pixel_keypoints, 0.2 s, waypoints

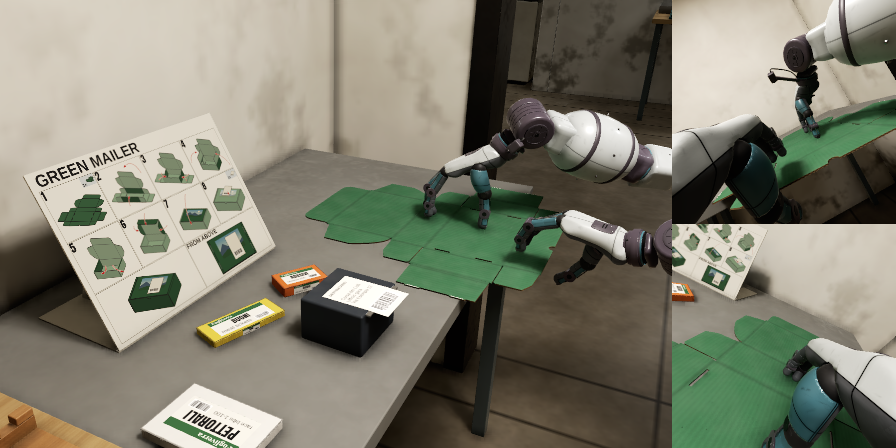R 268 -21 1421, -11 95 29, -88 -23 42, 101, tips 21 -3 153, 30 118 154, 6 118 154. L 405 67 1241, -47 53 70, 69 72 -9, 75, tips 22 -10 153, 30 -106 155, 6 -106 154. Base. Camera 596, 0 -91 -42

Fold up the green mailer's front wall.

R626415505642502505594486503t500500500i500501500m499500502 L741498507712571507679523506t500500500i500500500m499500500
